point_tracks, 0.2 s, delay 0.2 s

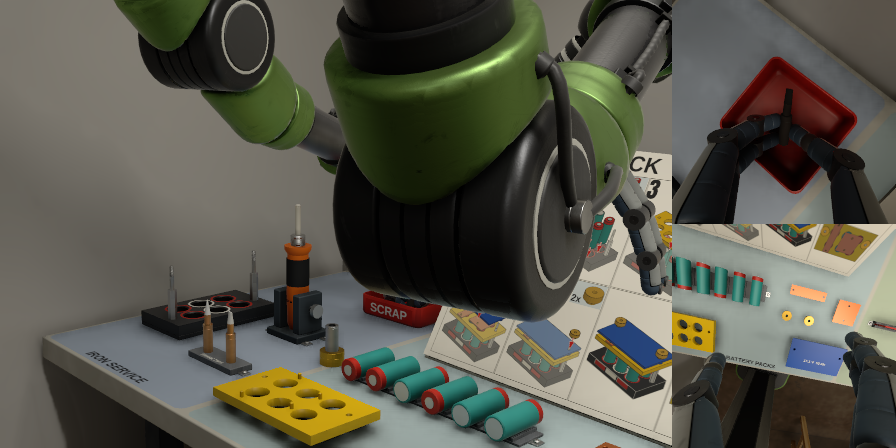R 192 31 745, 1 97 24, 87 11 -48, 126, tips 0 -75 146, 12 74 147, -12 74 147. L 107 108 1261, -5 80 60, 97 17 -15, 6, tips 0 13 145, 12 -11 146, -12 -11 146. Base. Camera 1178, 1 -98 -20
0: (569.7, 117.5, 0.717)
1: (480.5, 249.6, 0.780)
2: (653.2, 271.4, 0.710)
3: (0.000, -0.075, 0.146)
4: (0.012, 0.074, 0.147)
5: (-0.012, 0.074, 0.147)
10: (418.4, 231.5, 1.189)
11: (419.0, 300.2, 1.259)
12: (400.7, 296.9, 1.263)
13: (0.000, 0.013, 0.145)
14: (0.012, -0.011, 0.146)
15: (-0.012, -0.011, 0.146)
base: (0.000, 0.000, 0.000)

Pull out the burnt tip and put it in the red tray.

0: (569.7, 118.1, 0.717)
1: (480.6, 250.1, 0.781)
2: (653.2, 272.0, 0.710)
10: (418.4, 231.7, 1.189)
11: (421.7, 300.9, 1.258)
12: (398.1, 296.6, 1.263)
13: (0.000, 0.017, 0.145)
14: (0.012, -0.015, 0.146)
15: (-0.012, -0.016, 0.146)
